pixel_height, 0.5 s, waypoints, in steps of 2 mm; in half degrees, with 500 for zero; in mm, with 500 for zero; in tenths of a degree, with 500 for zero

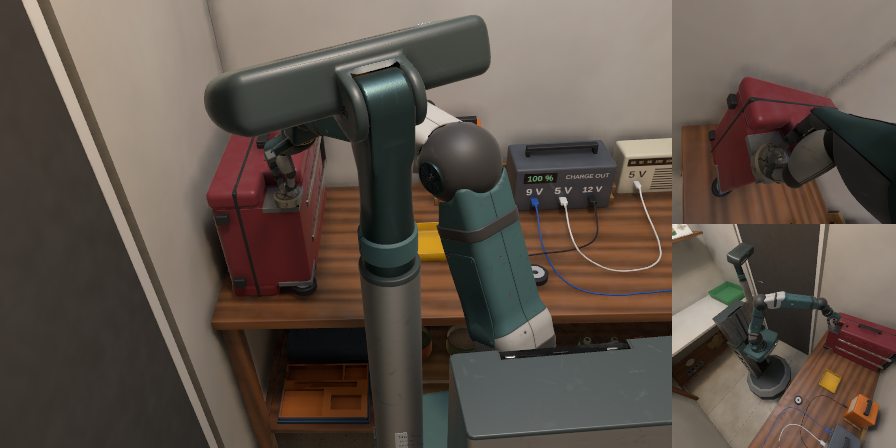R -166 641 972, 0 100 0, -57 0 82, 16, tips 21 25 124, 16 68 125, 7 45 63. Base. Camera 1643, -6 61 79, 99 10 0

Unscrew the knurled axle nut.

R281186501500498500508t495494500i499506500m499499510 B500500500
